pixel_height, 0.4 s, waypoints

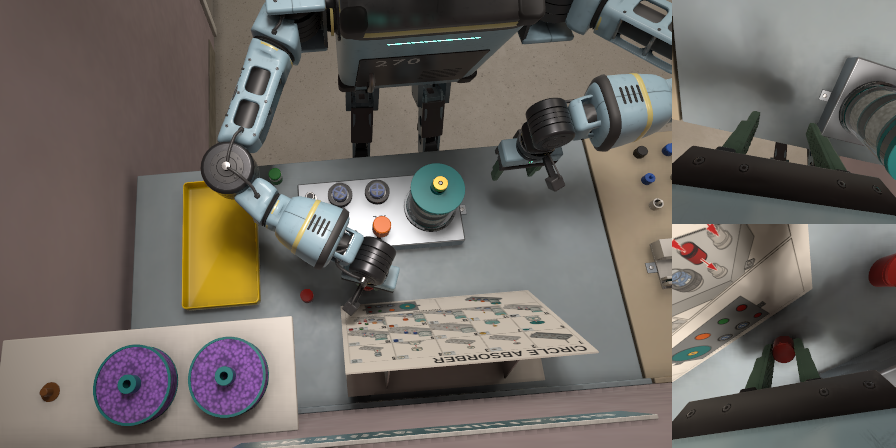R 46 1114 220, 0 100 0, -96 0 27, 28. L 354 1002 435, 0 100 0, -99 0 -12, 65. Base. Camera 1133, -2 95 31, 100 2 0

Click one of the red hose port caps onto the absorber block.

R365279033500500500487 B500500500
